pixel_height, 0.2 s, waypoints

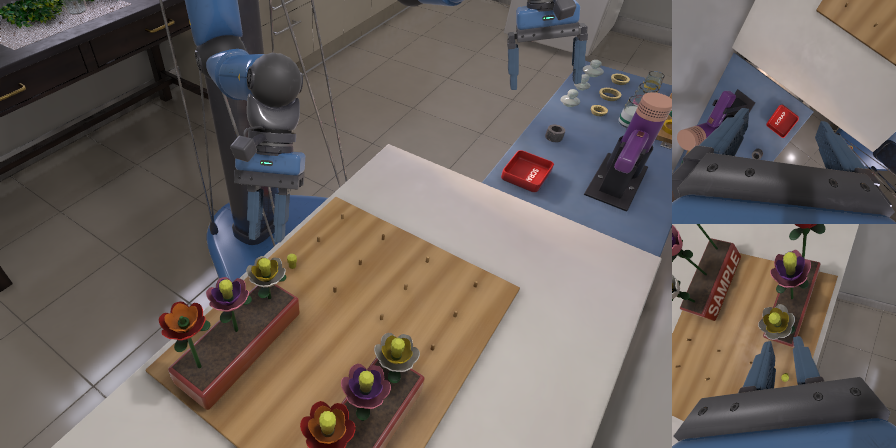R -104 558 539, -8 85 -52, -99 0 15, 28. L 374 458 825, 18 95 -25, -96 23 19, 94. Base. Camera 711, 0 71 71, 100 0 0

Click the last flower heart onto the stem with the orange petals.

R287237089500500500500 L544077254 B500499500
